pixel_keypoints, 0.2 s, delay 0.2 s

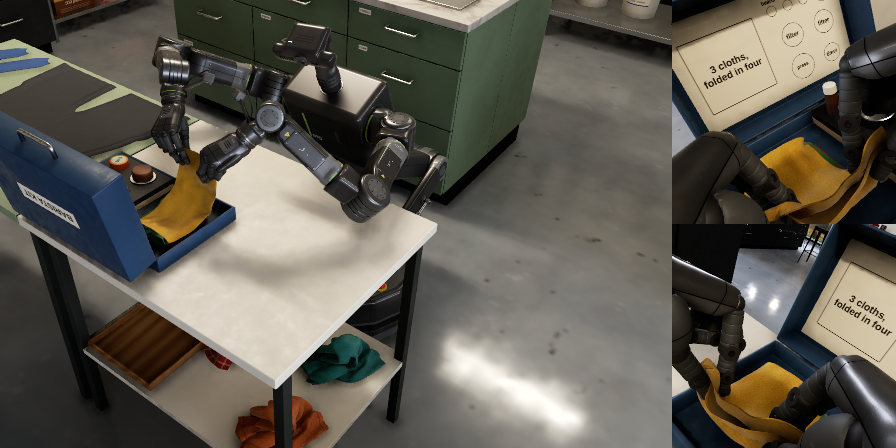R -377 -163 1677, 23 89 39, -27 44 -86, 0, tips 17 38 126, 24 53 126, 8 50 127, -10 44 55, -22 42 50. L -314 -119 1642, -39 61 69, 74 -24 63, 0, tips 12 -39 125, 21 -51 126, 4 -51 125, -10 -43 56, -22 -42 51. Base. Camera 1044, 3 -79 -61

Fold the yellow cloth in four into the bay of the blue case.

R324331482343397484339402484t500522492i497489496m498489494r500500500l501499500 L378373484370423486360426484t505476490i499515494m501510494r500500500l501501500 B500500500
